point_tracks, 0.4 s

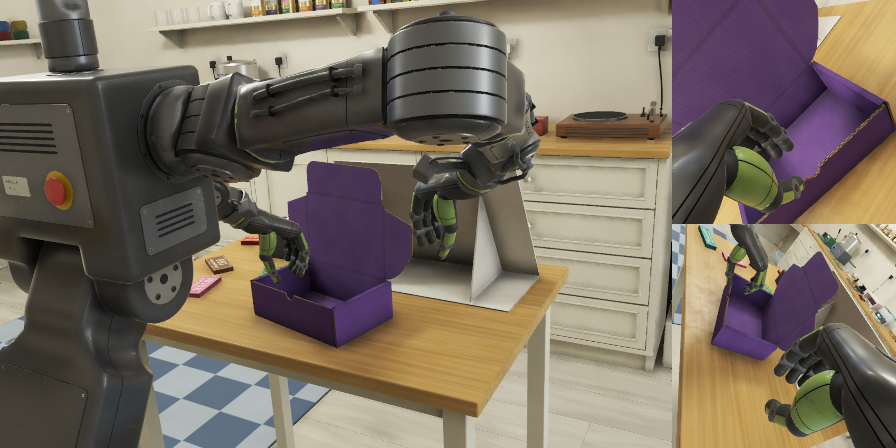R 143 29 943, -1 88 48, -45 -43 78, 26, tips 15 26 124, 21 67 126, 3 67 125, -12 68 121, -28 70 110. L -89 90 1182, 15 93 33, -84 30 -46, 28, tips 15 -25 125, 21 -68 125, 4 -68 125, -12 -69 121, -27 -71 109. Base. Camera 1335, -8 -95 -29
0: (439.0, 167.4, 0.886)
1: (441.0, 249.8, 0.925)
2: (423.4, 235.6, 0.961)
3: (0.015, 0.026, 0.124)
4: (0.021, 0.067, 0.126)
5: (0.003, 0.067, 0.125)
6: (-0.012, 0.068, 0.121)
7: (-0.028, 0.070, 0.110)
10: (275.1, 211.0, 1.142)
11: (275.3, 276.5, 1.170)
12: (298.1, 267.8, 1.193)
13: (0.015, -0.025, 0.125)
14: (0.021, -0.068, 0.125)
15: (0.004, -0.068, 0.125)
16: (-0.012, -0.069, 0.121)
17: (-0.027, -0.071, 0.109)
base: (0.000, 0.000, 0.000)

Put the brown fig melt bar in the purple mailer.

0: (438.6, 167.1, 0.887)
1: (440.7, 249.3, 0.926)
2: (423.1, 235.2, 0.962)
3: (0.015, 0.027, 0.124)
4: (0.021, 0.067, 0.125)
5: (0.004, 0.067, 0.125)
10: (275.0, 211.0, 1.143)
11: (275.2, 276.5, 1.172)
12: (298.0, 267.8, 1.194)
14: (0.021, -0.069, 0.125)
16: (-0.013, -0.069, 0.121)
base: (0.025, 0.056, -0.202)
